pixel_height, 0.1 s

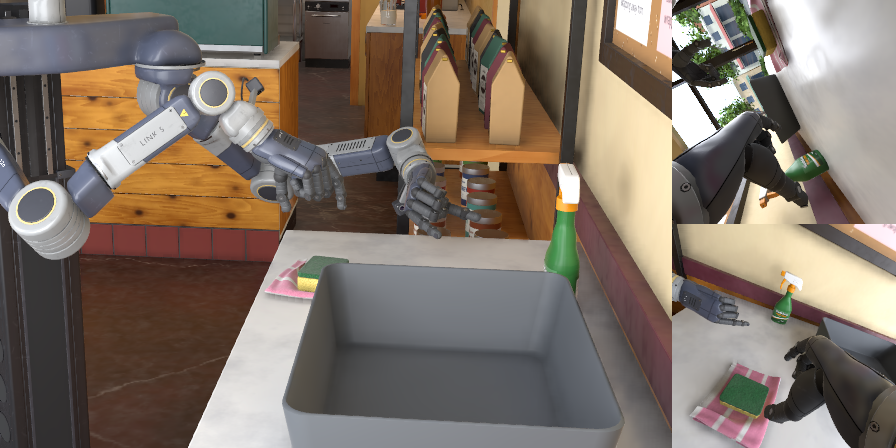R -29 429 1524, 21 95 24, 95 -13 -28, 52, tips 15 1 124, 15 92 125, 7 44 75, -10 40 66, -21 40 59. L 215 503 1662, 72 32 -61, 66 -5 75, 72, tips 15 12 123, 15 -105 124, 6 -44 74, -10 -40 66, -22 -39 59. Camera 585, 0 29 96, 100 -2 0

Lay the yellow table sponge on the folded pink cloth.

done
